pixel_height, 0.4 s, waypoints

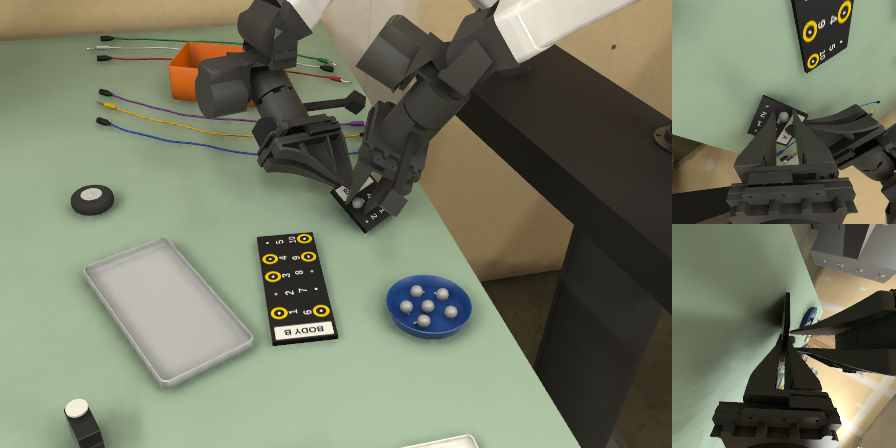R 35 528 782, 46 50 -73, 41 -85 -33, 5. L 45 524 740, -40 85 34, -89 -45 6, 24. Camera 563, 2 60 80, 100 -3 0

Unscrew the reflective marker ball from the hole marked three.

R350184035500500500495 L360200038475553520494
